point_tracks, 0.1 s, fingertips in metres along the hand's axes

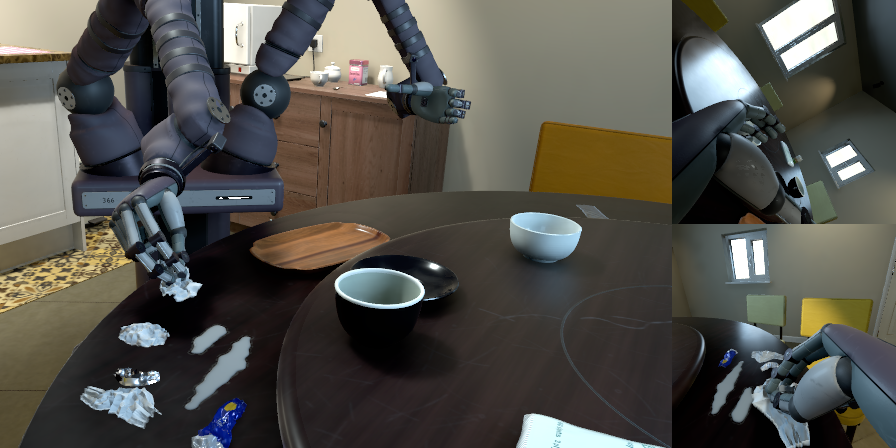R -205 59 800, 40 87 -28, -50 -5 -86, 0, tips 14 38 140, 24 43 141, 7 50 142, -9 35 61, -22 34 55. L 167 -255 1212, -42 13 -90, -89 -22 39, 114, tips 15 24 137, 21 -109 141, 4 -109 141, -13 -110 136, -28 -111 118. Camera 359, 5 -94 -33
0: (145.2, 189.3, 0.834)
1: (180.3, 269.4, 0.809)
2: (169.0, 269.5, 0.792)
3 thumb: (0.014, 0.038, 0.140)
4 index: (0.024, 0.043, 0.141)
5 middle: (0.007, 0.050, 0.142)
6 ring: (-0.009, 0.035, 0.061)
7 little: (-0.022, 0.034, 0.055)
10: (438.2, 94.9, 1.320)
11: (389.0, 87.1, 1.239)
12: (454.6, 96.4, 1.186)
13 thumb: (0.015, 0.024, 0.137)
14 index: (0.021, -0.109, 0.141)
15 middle: (0.004, -0.109, 0.141)
16 ring: (-0.013, -0.110, 0.136)
17 little: (-0.028, -0.111, 0.118)

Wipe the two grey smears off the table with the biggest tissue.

0: (159.0, 199.5, 0.793)
1: (197.8, 283.6, 0.767)
2: (186.4, 284.2, 0.750)
3 thumb: (0.015, 0.045, 0.138)
4 index: (0.022, 0.038, 0.139)
5 middle: (0.006, 0.043, 0.139)
6 ring: (-0.009, 0.034, 0.061)
10: (438.4, 95.0, 1.320)
11: (389.1, 87.3, 1.239)
12: (454.7, 96.4, 1.186)
